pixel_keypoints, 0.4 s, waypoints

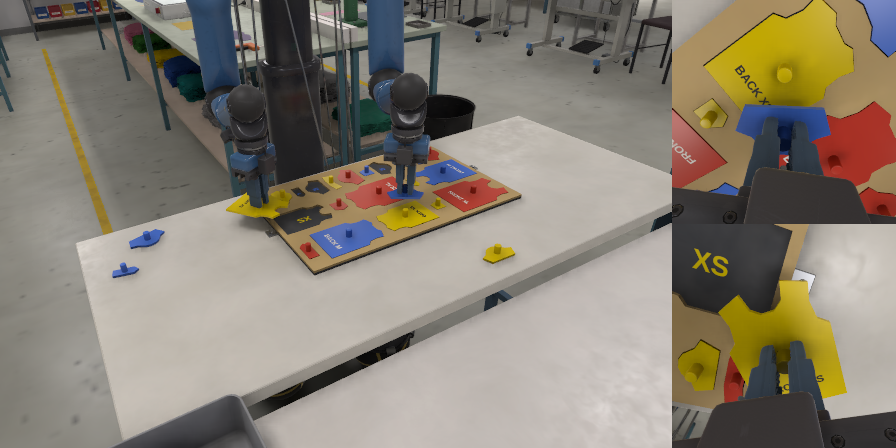R -173 -55 1168, 4 85 53, -55 46 -70, 13. L 159 -84 1188, 4 85 53, -97 -10 23, 13. Base. Camera 630, -4 -85 -53

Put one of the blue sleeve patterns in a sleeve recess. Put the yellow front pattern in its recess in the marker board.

R437389498444458496442465501 L558347573553414570559418568 B500500500
